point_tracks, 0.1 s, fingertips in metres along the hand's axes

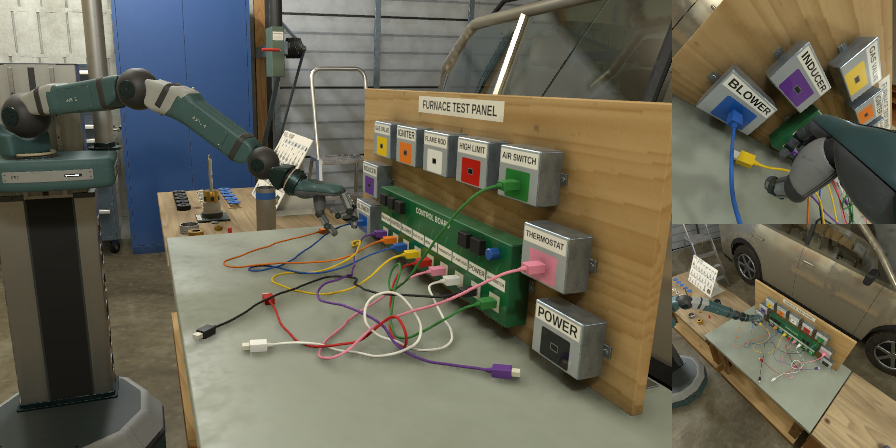R 16 7 1346, 39 92 5, 90 -36 -26, 19, tips 15 23 124, 15 72 126, 6 43 75. Base. Camera 395, 0 -97 -24
0: (322.0, 177.8, 1.340)
1: (334.5, 228.9, 1.351)
2: (349.8, 222.8, 1.341)
3 thumb: (0.015, 0.023, 0.124)
4 index: (0.015, 0.072, 0.126)
5 middle: (0.006, 0.043, 0.075)
base: (0.000, 0.000, 0.000)

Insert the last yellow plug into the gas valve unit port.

0: (323.8, 179.2, 1.347)
1: (337.2, 229.7, 1.357)
2: (350.6, 224.3, 1.349)
3 thumb: (0.015, 0.028, 0.123)
4 index: (0.015, 0.067, 0.125)
5 middle: (0.006, 0.043, 0.073)
